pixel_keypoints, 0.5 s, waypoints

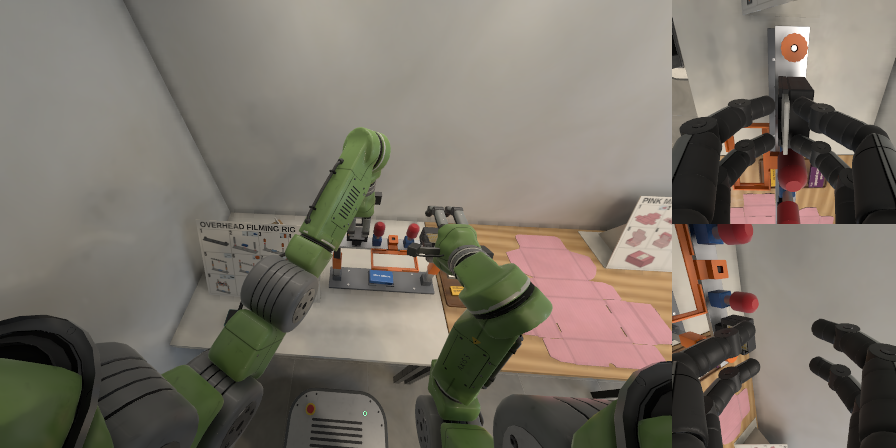R 224 8 536, 6 -35 94, 1 -94 -35, 45, tips 18 -31 147, 18 31 147, -18 31 147, -18 -30 147. L 61 9 673, 1 61 79, 7 -79 61, 14, tips 18 14 146, 18 -15 146, -18 -15 147, -18 14 146. Base. Camera 1668, 0 -64 -77

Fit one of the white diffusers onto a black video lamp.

R620539500596521498601485502t500501500i500500500m500500500r500500500 L525449470521491469522500480t500494498i500512495m500513495r500489496 B500500500
